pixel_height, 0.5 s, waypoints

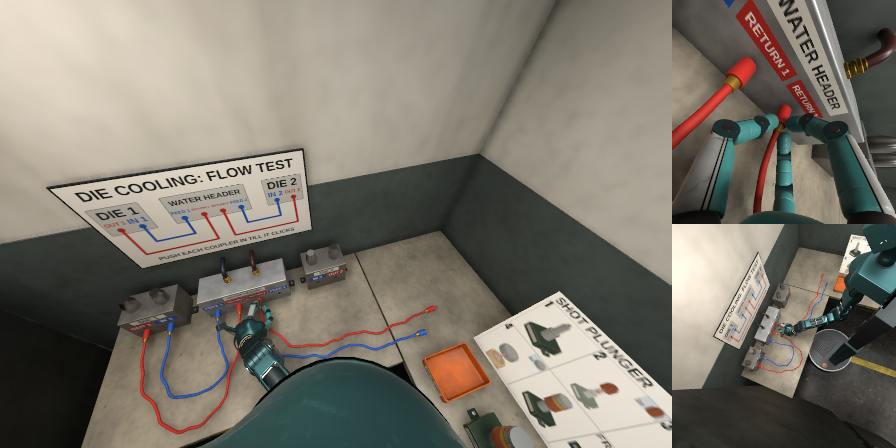R -277 796 331, -8 42 90, 84 -46 29, 13, tips 0 -17 152, 10 6 150, -14 8 151. Base. Camera 852, 0 73 68, 100 0 0

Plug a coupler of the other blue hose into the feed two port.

R252316095498482500518t500494501i511506502m494504501
